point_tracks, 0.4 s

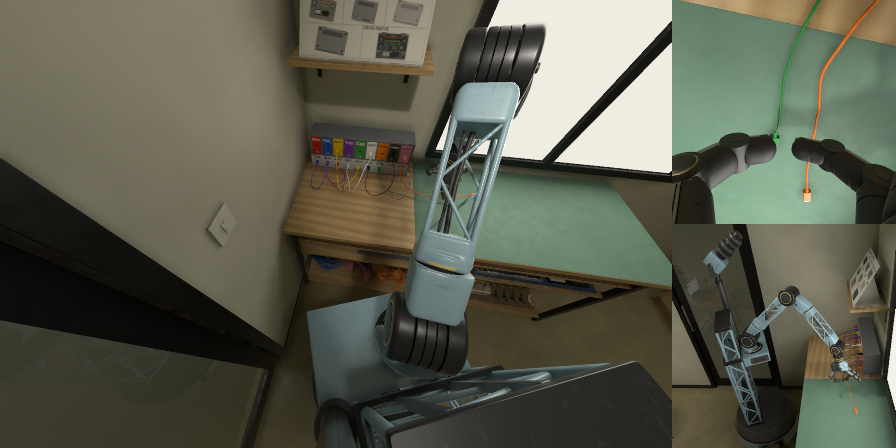R 495 -149 1041, 13 54 83, 4 -84 54, 14, tips 0 -20 158, 30 125 157, 0 17 160, -30 125 157. Base. Camera 1625, 0 -58 -82
0: (449.0, 172.1, 0.942)
1: (442.2, 193.8, 1.032)
2: (440.7, 188.2, 1.050)
3: (0.000, -0.020, 0.158)
4: (0.030, 0.125, 0.157)
5: (0.000, 0.017, 0.160)
6: (-0.030, 0.125, 0.157)
base: (0.000, 0.000, 0.000)

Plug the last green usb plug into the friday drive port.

0: (446.9, 182.5, 0.985)
1: (440.6, 202.7, 1.075)
2: (439.9, 197.2, 1.093)
6: (-0.030, 0.124, 0.157)
